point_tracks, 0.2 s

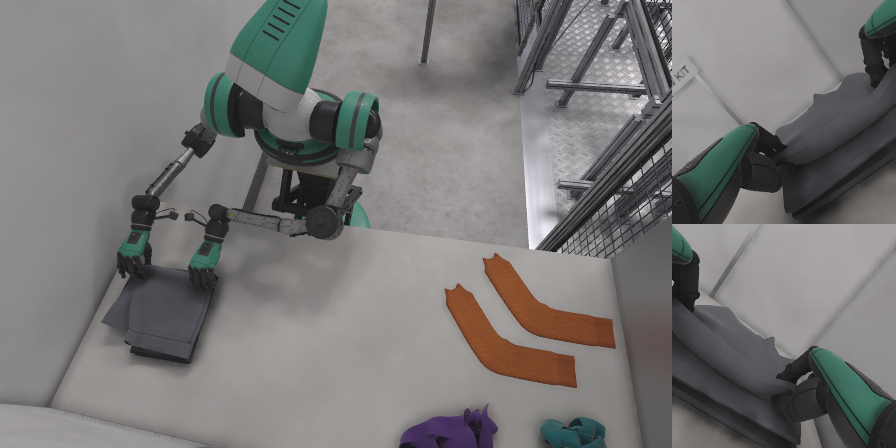R -603 155 1181, 0 88 47, -17 46 -87, 4, tips 17 34 124, 25 53 126, 7 54 126, -13 50 122, -27 84 110. L -411 181 1153, -9 87 49, 28 -45 85, 0, tips 21 -45 123, 22 -63 128, 3 -56 126, -13 -51 122, -29 -52 110. Base. Camera 1950, -8 -49 -87
0: (134.0, 239.4, 1.125)
1: (145.7, 270.2, 1.191)
2: (141.0, 274.6, 1.170)
3: (0.017, 0.034, 0.124)
4: (0.025, 0.053, 0.126)
5: (0.007, 0.054, 0.126)
6: (-0.013, 0.050, 0.122)
7: (-0.027, 0.084, 0.110)
10: (197.6, 249.5, 1.093)
11: (203.2, 280.1, 1.161)
12: (199.4, 283.9, 1.144)
13: (0.021, -0.045, 0.123)
14: (0.022, -0.063, 0.128)
15: (0.003, -0.056, 0.126)
16: (-0.013, -0.051, 0.122)
17: (-0.029, -0.052, 0.110)
base: (0.000, 0.000, 0.000)

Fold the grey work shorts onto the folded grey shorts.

0: (133.5, 239.6, 1.124)
1: (147.7, 268.0, 1.202)
2: (138.7, 276.7, 1.161)
3: (0.015, 0.024, 0.124)
4: (0.022, 0.069, 0.126)
5: (0.004, 0.070, 0.125)
6: (-0.014, 0.069, 0.123)
7: (-0.028, 0.076, 0.109)
10: (196.9, 249.3, 1.091)
11: (205.3, 277.2, 1.171)
12: (196.3, 286.3, 1.131)
13: (0.015, -0.023, 0.124)
14: (0.021, -0.071, 0.126)
15: (0.004, -0.069, 0.125)
16: (-0.013, -0.070, 0.122)
17: (-0.029, -0.072, 0.110)
